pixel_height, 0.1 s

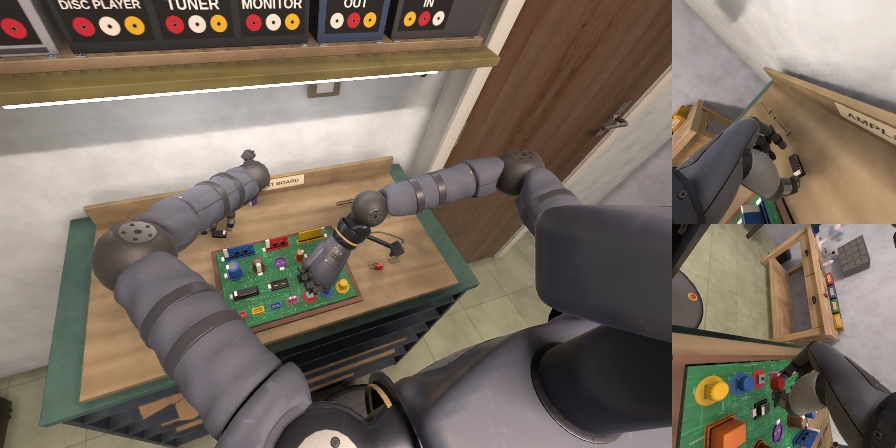R 15 653 343, -40 90 16, -36 0 -93, 6, tips 15 32 124, 16 59 126, 7 45 63, -10 43 56, -22 42 51. L -236 682 502, -3 100 -1, 100 3 8, 29, tips 15 -16 124, 16 -77 125, 7 -44 75, -10 -40 66, -21 -39 60. Camera 739, 8 78 62, 99 -11 0

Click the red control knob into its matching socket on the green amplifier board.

R311288069500497500494t501506498i501495498m500499502r500500502l501499501 L215226056500500500501t500500500i500500500m500501499r499500500l500500500
